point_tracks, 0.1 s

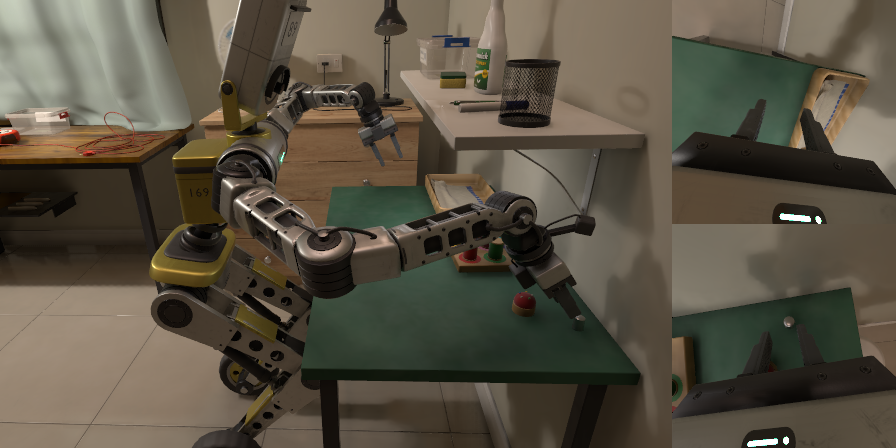R 391 133 744, 60 72 35, 2 42 -91, 36. L 169 -203 1345, 45 82 35, 89 -38 -24, 49. Base. Camera 1212, -3 -91 -42
0: (533.3, 252.1, 0.702)
1: (556.3, 292.0, 0.769)
2: (572.6, 311.2, 0.718)
10: (373.6, 121.8, 1.303)
11: (400.2, 152.3, 1.336)
12: (379.5, 161.7, 1.353)
base: (0.000, 0.000, 0.000)

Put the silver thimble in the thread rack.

0: (543.4, 260.4, 0.699)
1: (566.0, 299.7, 0.766)
2: (583.0, 319.4, 0.716)
10: (373.6, 121.8, 1.302)
11: (400.3, 152.2, 1.336)
12: (379.5, 161.7, 1.353)
